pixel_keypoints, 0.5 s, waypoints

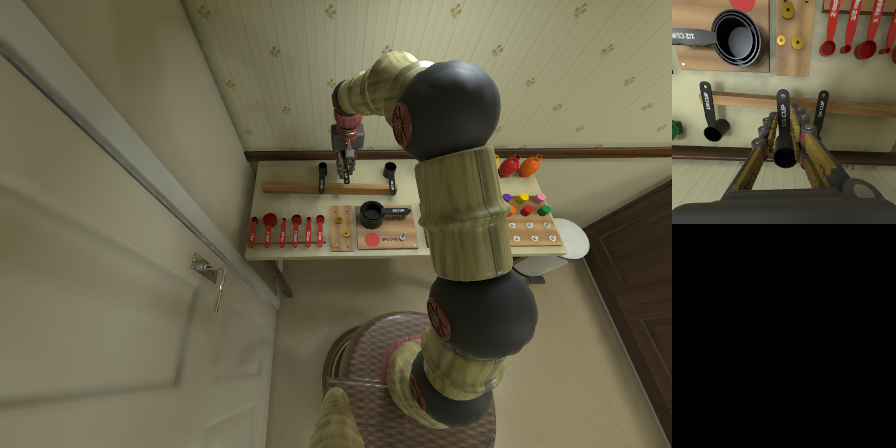R 33 -181 914, 0 46 89, -100 9 -4, 19. Camera 866, 0 -46 -89

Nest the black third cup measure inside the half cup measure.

R537395462536429470529437462
